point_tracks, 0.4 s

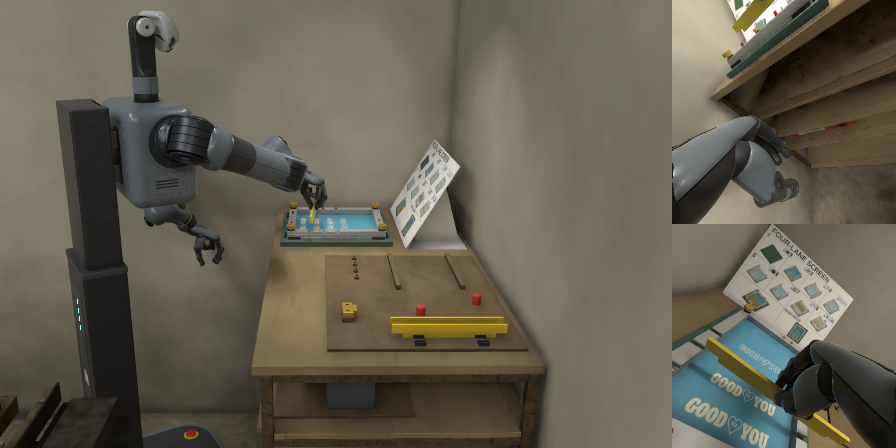R -72 -62 2161, 7 95 31, 100 -5 -7, 0, tips 16 40 123, 24 56 125, 6 56 124, -14 42 57. L -420 120 2215, -1 95 31, -86 16 -49, 30, tips 17 -24 124, 26 -70 125, 6 -70 125, -13 -41 66. Base. Camera 1597, 1 -95 -31
0: (309.8, 167.5, 2.124)
1: (309.7, 203.9, 2.161)
2: (315.9, 203.5, 2.160)
3: (0.016, 0.040, 0.123)
4: (0.024, 0.056, 0.125)
5: (0.006, 0.056, 0.124)
6: (-0.014, 0.042, 0.057)
10: (206.1, 225.0, 2.177)
11: (200.9, 260.8, 2.203)
12: (215.2, 258.0, 2.227)
13: (0.017, -0.024, 0.124)
14: (0.026, -0.070, 0.125)
15: (0.006, -0.070, 0.125)
16: (-0.013, -0.041, 0.066)
base: (0.000, 0.000, 0.000)

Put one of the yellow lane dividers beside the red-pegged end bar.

0: (305.5, 171.3, 2.160)
1: (305.7, 207.0, 2.198)
2: (311.8, 206.5, 2.198)
3: (0.021, 0.066, 0.110)
4: (0.023, 0.041, 0.118)
5: (0.006, 0.044, 0.117)
6: (-0.013, 0.042, 0.057)
10: (206.0, 225.0, 2.177)
11: (200.8, 260.8, 2.202)
12: (215.1, 258.0, 2.227)
15: (0.006, -0.070, 0.124)
